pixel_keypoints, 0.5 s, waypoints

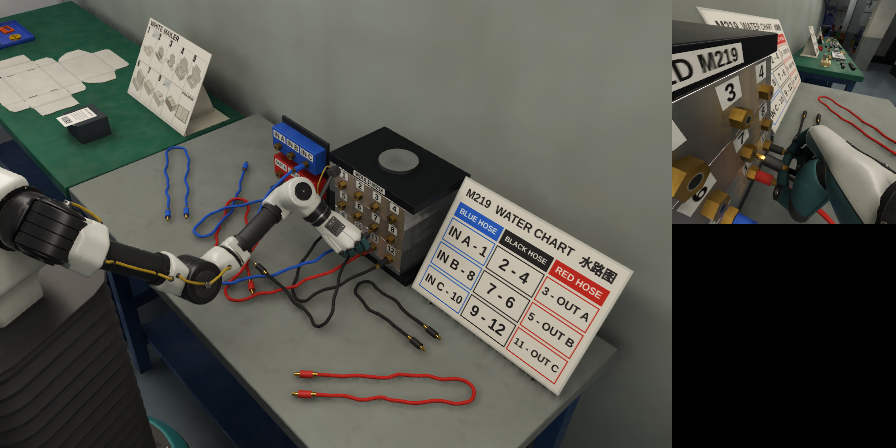R 61 57 1611, 38 45 81, 66 48 -58, 0, tips 18 36 106, 19 55 108, 7 45 63, -10 43 56, -22 42 51. Base. Camera 2010, 1 -77 -64

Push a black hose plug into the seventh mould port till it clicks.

R508497502522526502528532502t503519488i503483487m500500500r500500500l501499500 B500500500
